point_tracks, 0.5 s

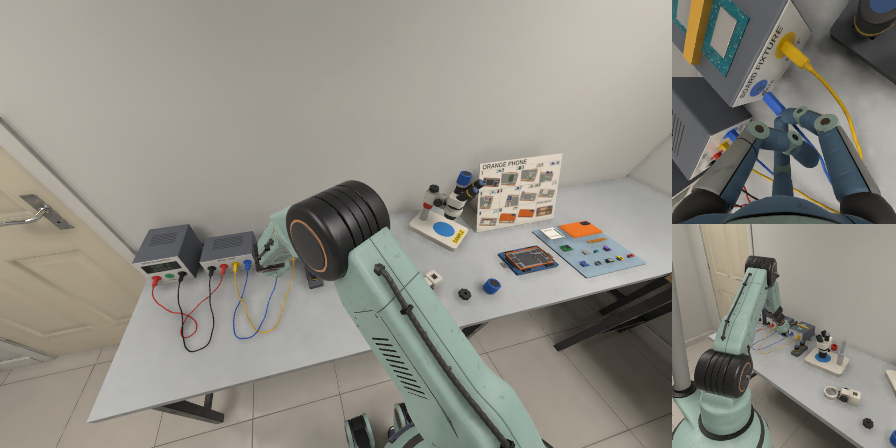R -212 153 814, -16 28 95, 29 93 -23, 12, tips 0 27 99, 2 4 144, -11 2 147. Base. Camera 1498, 0 -71 -70
0: (273.3, 261.2, 0.700)
1: (275.7, 260.8, 0.817)
2: (277.7, 269.5, 0.810)
3: (0.000, 0.027, 0.099)
4: (0.002, 0.004, 0.144)
5: (-0.011, 0.002, 0.147)
base: (0.000, 0.000, 0.000)

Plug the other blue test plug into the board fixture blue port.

0: (273.1, 260.7, 0.702)
1: (275.6, 260.6, 0.819)
2: (277.5, 268.8, 0.812)
4: (-0.005, 0.000, 0.139)
5: (-0.007, 0.004, 0.146)
